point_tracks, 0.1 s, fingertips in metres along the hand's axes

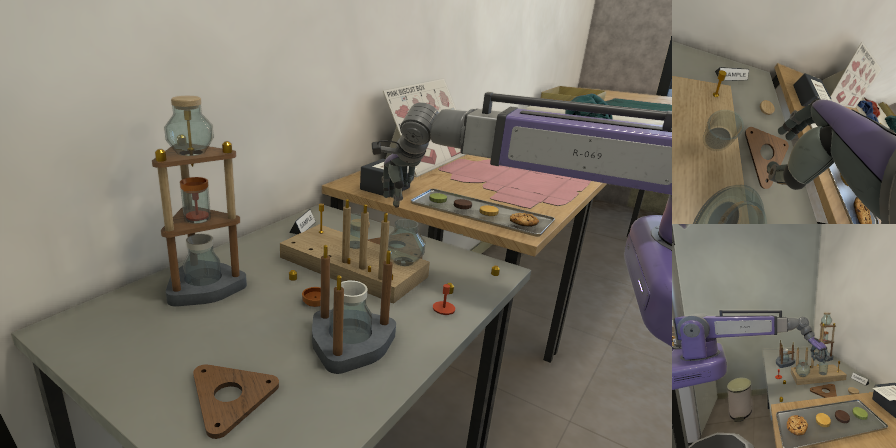R 135 -65 1219, -2 91 40, -16 -40 90, 44, tips 14 18 122, 23 77 123, 6 77 122, -8 31 78, -18 32 70. Base. Camera 587, 2 -92 -40
0: (395.1, 146.9, 1.171)
1: (395.4, 200.8, 1.190)
2: (388.4, 191.3, 1.248)
3 thumb: (0.014, 0.018, 0.122)
4 index: (0.023, 0.077, 0.123)
5 middle: (0.006, 0.077, 0.122)
6 ring: (-0.008, 0.031, 0.078)
7 little: (-0.018, 0.032, 0.070)
base: (0.000, 0.000, 0.000)

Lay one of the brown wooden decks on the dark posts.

0: (394.7, 154.3, 1.204)
1: (395.2, 206.5, 1.225)
2: (387.4, 196.9, 1.282)
3 thumb: (0.015, 0.018, 0.122)
6 ring: (-0.008, 0.031, 0.077)
7 little: (-0.017, 0.033, 0.070)
